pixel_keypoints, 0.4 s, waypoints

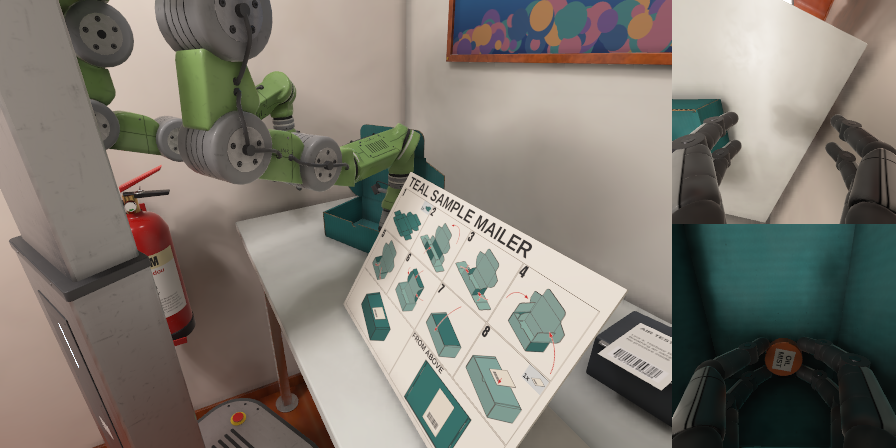R 167 39 1015, 6 91 42, 70 -33 63, 30, tips 19 -23 146, 18 23 146, -18 21 146, -18 -22 146. L -132 -131 1139, 8 90 43, -68 -27 68, 103, tips 18 60 147, 18 -59 147, -18 -60 147, -18 60 147. Base. Camera 490, -7 -91 -42

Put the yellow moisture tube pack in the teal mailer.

R563457500556527496569515504t500494500i500506500m500507500r500494500 L449372500441427503468439497t500500500i500500500m500500500r500500500 B500500500
